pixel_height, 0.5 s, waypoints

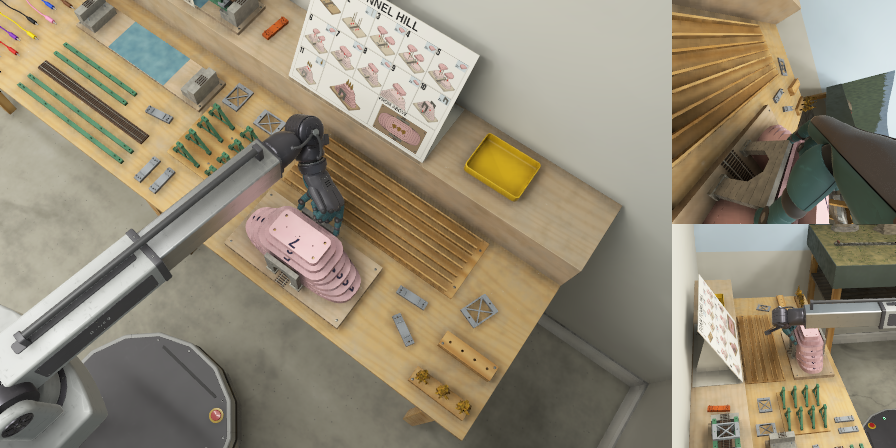R -38 1287 505, -32 87 -38, 77 0 -64, 59, tips 15 -7 122, 15 101 119, 7 33 70, -8 29 64, -17 31 56. Base. Camera 1386, 0 93 36, 100 0 0

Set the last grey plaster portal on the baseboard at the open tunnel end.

R318218099500500500508t499491497i500500500m500500501r499500500l502500500 B500500500
